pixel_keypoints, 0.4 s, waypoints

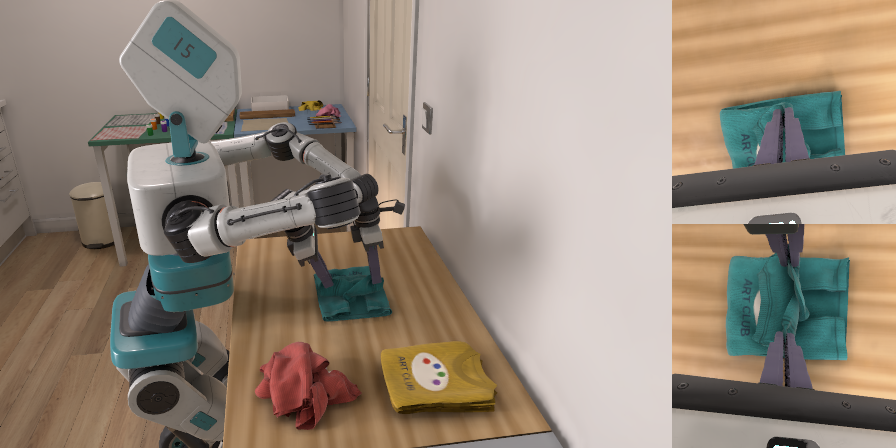R -23 150 1406, 37 76 54, 5 56 -83, 4. L 106 142 1419, 16 89 44, 13 42 -90, 5. Base. Camera 795, -2 -90 -43

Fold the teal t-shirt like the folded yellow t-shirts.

R473535501490578504491591497 L533520500539583497538573504 B500500500
